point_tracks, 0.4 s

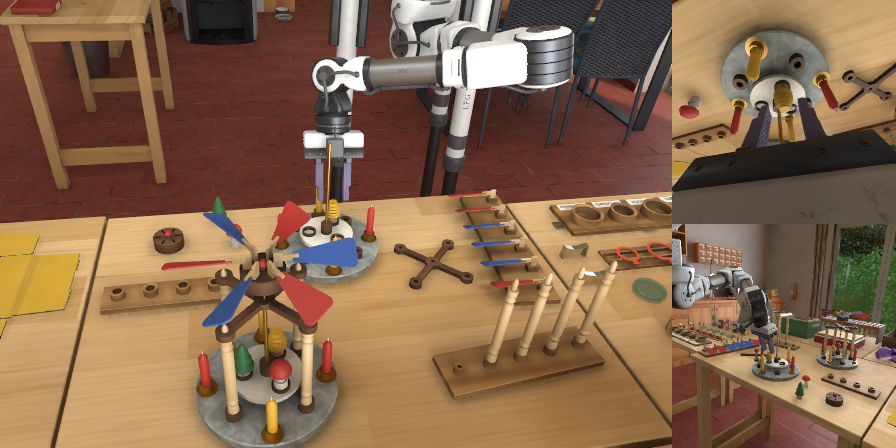R -6 -59 1084, 0 96 28, 99 -3 10, 39. Base. Camera 703, 5 -80 -59
0: (332.1, 131.0, 1.050)
1: (317.1, 193.1, 1.081)
2: (346.9, 192.5, 1.087)
base: (0.000, 0.000, 0.000)

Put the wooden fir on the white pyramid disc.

0: (302.7, 118.1, 1.044)
1: (289.4, 181.8, 1.073)
2: (322.2, 178.6, 1.089)
